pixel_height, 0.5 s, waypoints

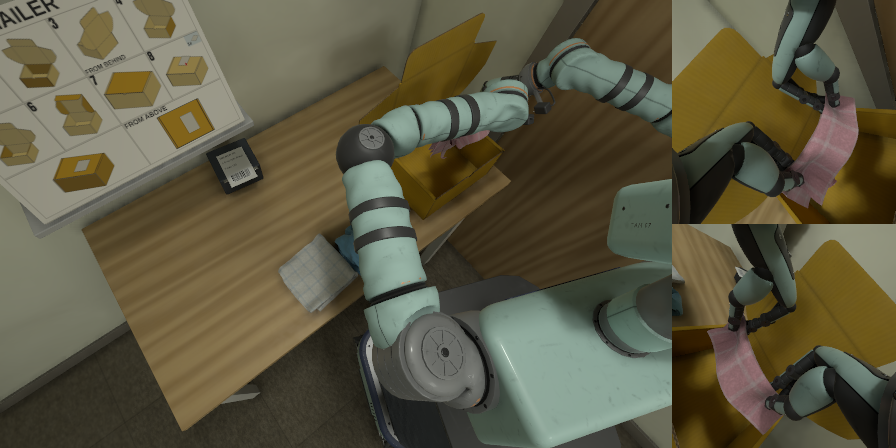R 384 646 609, 0 100 0, -84 0 54, 2, tips 14 26 105, 22 39 105, 3 41 105. L 305 645 553, 0 100 0, 24 0 -97, 4, tips 15 -25 105, 17 -41 105, 4 -42 105. Base. Camera 897, 3 91 42, 100 -3 0

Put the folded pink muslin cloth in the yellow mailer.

R437127107524499518498t501520493i495491496m501494497 L412142108524499517496t500480493i499513494m500504497 B500500500
